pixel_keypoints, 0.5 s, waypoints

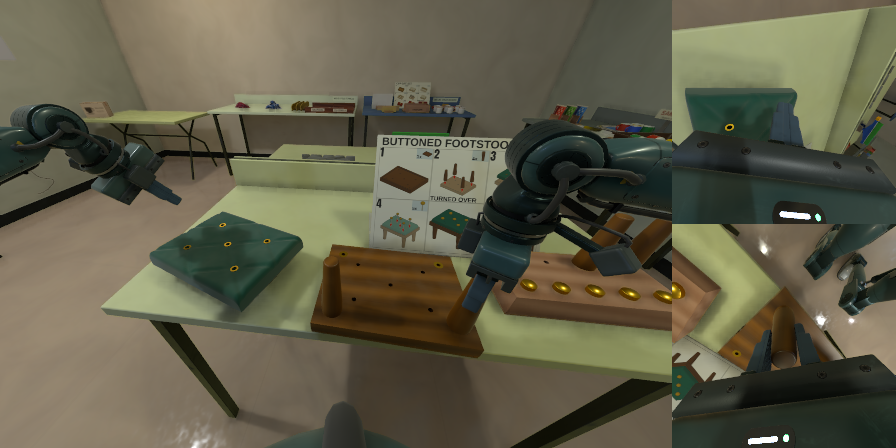R 211 106 339, 1 82 57, -62 45 -64, 30. L -378 -59 521, 25 42 87, 38 -87 31, 0. Base. Camera 1203, 0 -82 -57

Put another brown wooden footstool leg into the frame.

R669514515638601484634614541 B500500500
